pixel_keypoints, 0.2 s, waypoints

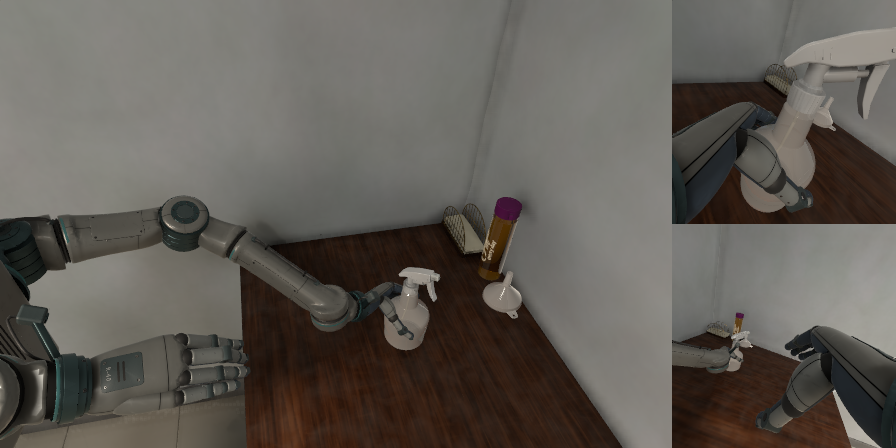R -174 176 555, 29 37 88, 92 -37 -15, 93, tips 15 -10 122, 21 103 119, 4 105 123, -13 105 119, -28 101 98. L 173 204 1007, 80 56 21, -23 62 -75, 93, tips 15 12 121, 21 -102 120, 4 -99 123, -13 -98 119, -28 -96 101. Camera 868, -1 -78 -63

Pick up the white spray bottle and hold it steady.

R296692500 L533590500t500500500i500498499m500505500r500500500l501504502
